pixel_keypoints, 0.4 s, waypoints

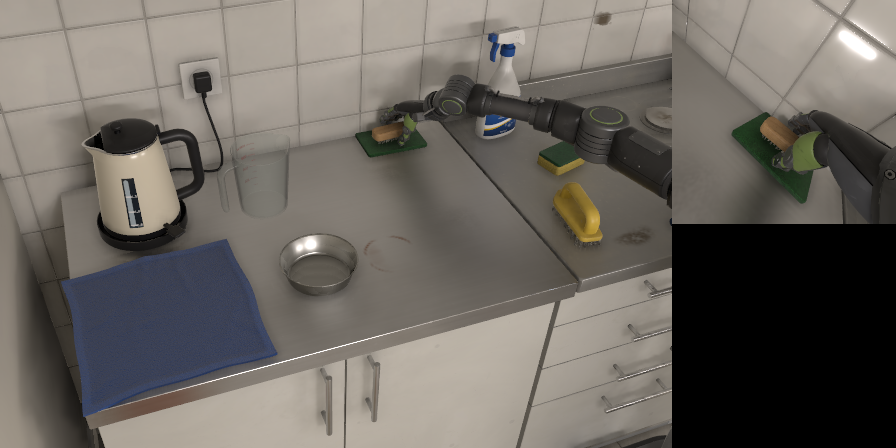R 149 -205 1731, -22 73 64, -49 -66 58, 56, tips 16 40 114, 26 112 104, 6 113 111, -14 115 103, -29 96 92. Camera 976, 0 -77 -64

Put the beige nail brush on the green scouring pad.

R578296495571374496554348494t500502500i500500500m500500500r500500500l500501500
